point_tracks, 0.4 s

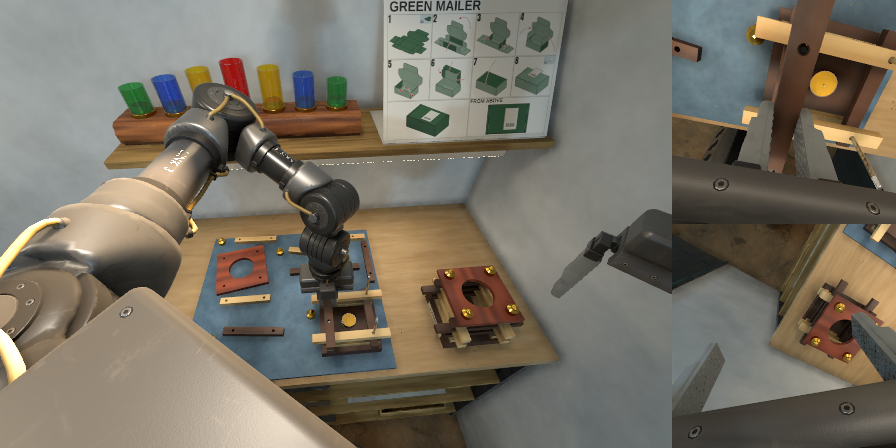R 319 106 306, 0 70 72, -73 -49 47, 110. L -20 180 656, 0 70 72, 100 -6 6, 19. Base. Head 32 46. Camera 761, 0 -70 -72
0: (734.9, 250.6, 0.220)
1: (701.8, 360.3, 0.275)
2: (557.0, 283.1, 0.337)
10: (325.3, 269.3, 0.570)
11: (334.6, 297.8, 0.657)
12: (318.4, 299.0, 0.655)
base: (0.000, 0.000, 0.000)
head: (0.555, 0.800)

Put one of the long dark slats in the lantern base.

0: (734.6, 250.5, 0.220)
1: (701.6, 360.3, 0.275)
2: (556.8, 283.1, 0.337)
10: (325.3, 270.8, 0.574)
11: (333.0, 299.0, 0.661)
12: (320.1, 300.0, 0.659)
